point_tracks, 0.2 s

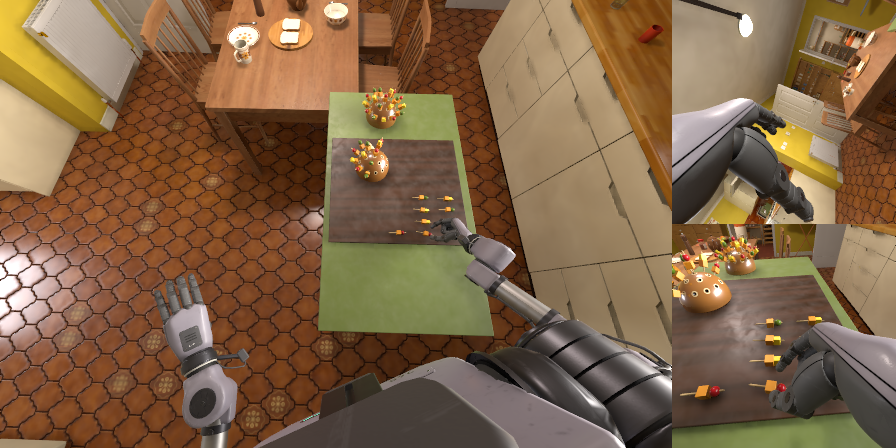R 361 30 824, -57 18 80, 37 -81 45, 14, tips 15 26 124, 22 68 126, 5 43 74, -11 40 66, -27 38 59. L -355 186 549, -63 -27 73, -1 94 34, 96, tips 15 12 123, 26 -105 124, 5 -106 125, -16 -106 122, -40 -102 103. Base. Camera 840, 0 -31 -95
0: (467.1, 225.4, 0.727)
1: (432.3, 235.1, 0.816)
2: (434.0, 227.3, 0.831)
3: (0.015, 0.026, 0.124)
4: (0.022, 0.068, 0.126)
5: (0.005, 0.043, 0.074)
6: (-0.011, 0.040, 0.066)
7: (-0.027, 0.038, 0.059)
10: (199.5, 329.0, 0.462)
11: (195.0, 317.7, 0.569)
12: (185.0, 278.7, 0.529)
13: (0.015, 0.012, 0.123)
14: (0.026, -0.105, 0.124)
15: (0.005, -0.106, 0.125)
16: (-0.016, -0.106, 0.122)
17: (-0.040, -0.102, 0.103)
base: (0.000, 0.000, 0.000)

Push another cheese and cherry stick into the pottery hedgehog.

0: (467.3, 225.4, 0.727)
1: (432.4, 235.0, 0.815)
2: (434.0, 227.2, 0.831)
4: (0.022, 0.067, 0.126)
6: (-0.012, 0.041, 0.065)
7: (-0.027, 0.038, 0.060)
10: (199.4, 329.1, 0.462)
11: (195.0, 317.7, 0.569)
12: (184.9, 278.7, 0.529)
